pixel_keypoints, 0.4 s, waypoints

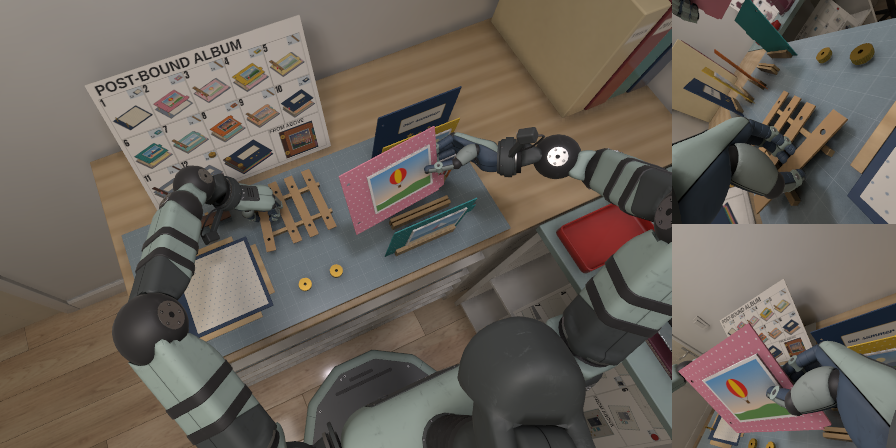R 157 -99 784, -88 47 1, -36 -70 62, 0, tips 13 33 104, 18 46 106, 3 46 105, -10 48 103. L -152 -15 976, 0 37 93, -97 24 -9, 17, tips 12 -25 104, 20 -53 105, 5 -54 105, -8 -35 49. Base. Camera 952, 1 -37 -93

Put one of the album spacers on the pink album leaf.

R649365500590420500584409501t501514494i499491497m500495497r500500500 L417449492422487493432484492t501494498i499503499m500502499r500499499 B500500500
